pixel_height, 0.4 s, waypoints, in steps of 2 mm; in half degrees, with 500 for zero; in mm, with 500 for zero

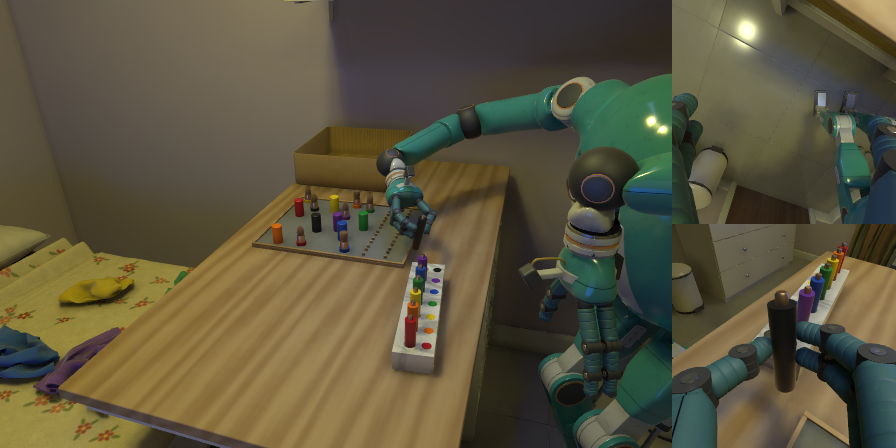R 162 526 1041, 18 35 -92, -96 -11 -24, 15, tips 0 -16 145, 12 16 146, -12 16 146. L 290 456 544, 0 100 0, -8 0 100, 126, tips 0 75 145, 12 -74 147, -12 -74 147. Camera 1411, -2 44 90, 100 4 0

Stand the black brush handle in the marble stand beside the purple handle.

R422236447479514483485t500508497i500494498m500494498 L570345477500500500500
